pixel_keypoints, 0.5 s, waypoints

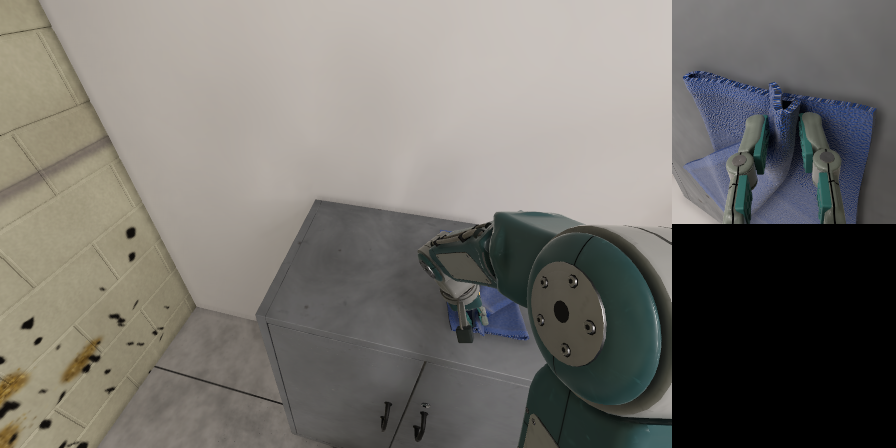R 289 199 627, 50 71 49, -85 29 45, 19. Base. Camera 612, 0 -76 -65

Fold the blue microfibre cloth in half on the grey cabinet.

R618571459650624458622631470 B500500500
